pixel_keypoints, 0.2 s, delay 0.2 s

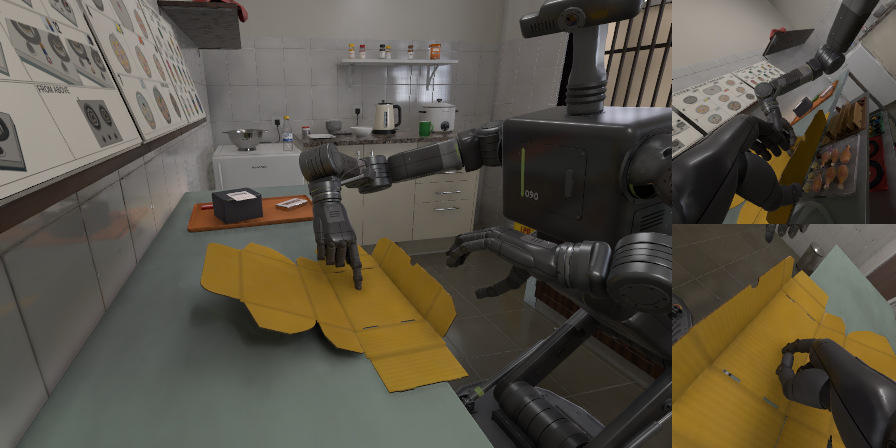R 10 93 749, -2 90 43, 30 41 -86, 0, tips 33 78 94, 30 109 122, 5 40 64, -10 38 59, -22 38 55. L 219 82 589, -50 58 64, 47 81 -36, 45, tips 14 -17 125, 21 -77 126, 4 -76 125, -12 -77 122, -27 -79 110. Base. Camera 1169, -1 -95 -33

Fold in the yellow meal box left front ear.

R507490501502564504505572504t499500500i501496501m500500500r500500500l501500500 L734551426689659407655606425t500500500i500500500r500500500 B500500500
